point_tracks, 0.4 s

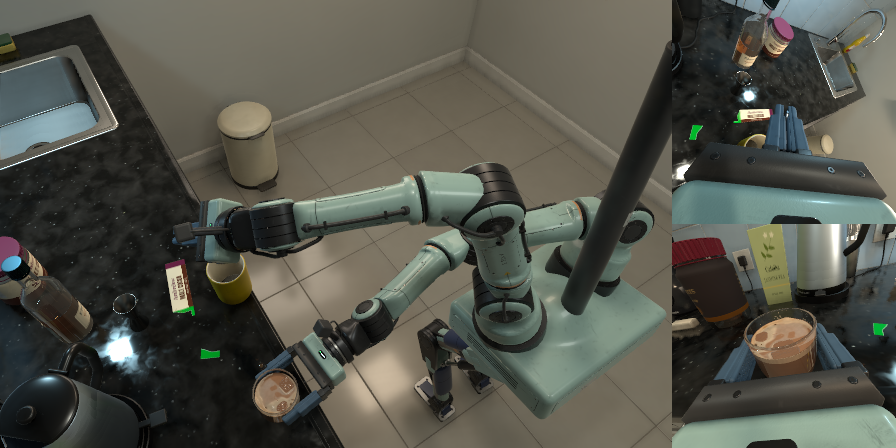R -107 309 847, -79 56 -25, -60 -63 49, 79. L -256 22 800, -78 9 62, 3 -98 18, 5. Camera 910, 0 -61 -79
0: (328.6, 353.7, 0.877)
1: (290.7, 419.0, 0.823)
2: (260.7, 374.1, 0.871)
10: (228.4, 229.9, 0.726)
11: (183.6, 228.5, 0.803)
12: (182.4, 243.0, 0.798)

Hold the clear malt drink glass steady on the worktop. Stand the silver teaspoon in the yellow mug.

0: (328.8, 353.7, 0.877)
1: (290.2, 418.1, 0.824)
2: (261.4, 374.9, 0.870)
10: (232.2, 243.1, 0.751)
11: (188.9, 241.6, 0.829)
12: (188.1, 253.0, 0.826)
